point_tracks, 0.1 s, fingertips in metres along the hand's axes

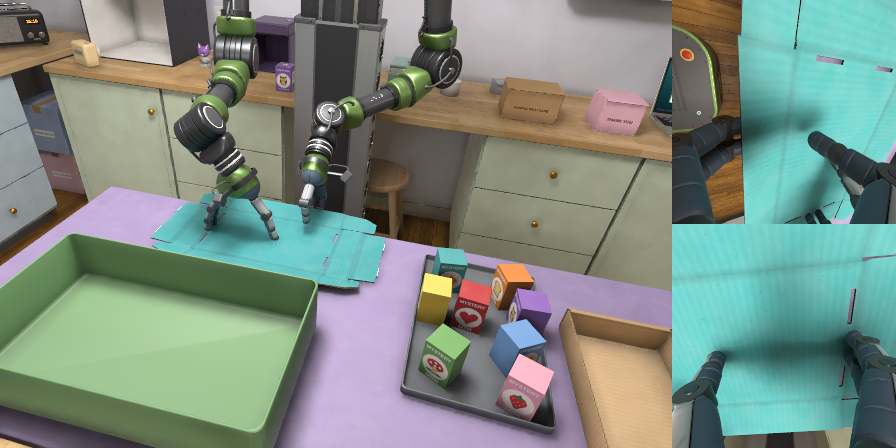R -207 10 957, -6 82 57, -97 -18 16, 126, tips 0 -75 145, 12 74 146, -12 74 146. L -62 -9 1010, -13 96 25, -19 22 -96, 47, tips 0 32 130, 12 -32 132, -12 -32 132. Base. Camera 577, 6 -82 -57
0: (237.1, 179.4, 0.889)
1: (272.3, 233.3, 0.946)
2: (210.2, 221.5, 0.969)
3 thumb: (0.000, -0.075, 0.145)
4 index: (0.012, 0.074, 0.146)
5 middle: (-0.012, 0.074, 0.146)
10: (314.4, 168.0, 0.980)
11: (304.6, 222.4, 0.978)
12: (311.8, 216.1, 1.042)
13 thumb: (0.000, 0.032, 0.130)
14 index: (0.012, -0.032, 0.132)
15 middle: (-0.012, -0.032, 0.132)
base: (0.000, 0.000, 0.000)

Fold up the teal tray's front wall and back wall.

0: (237.1, 184.7, 0.898)
1: (270.2, 237.2, 0.955)
2: (212.5, 226.2, 0.977)
3 thumb: (0.000, -0.073, 0.146)
4 index: (0.012, 0.071, 0.148)
5 middle: (-0.012, 0.071, 0.147)
10: (313.5, 164.6, 0.957)
11: (304.9, 219.3, 0.969)
12: (310.9, 213.2, 1.018)
13 thumb: (0.000, 0.033, 0.130)
14 index: (0.012, -0.029, 0.129)
15 middle: (-0.012, -0.029, 0.128)
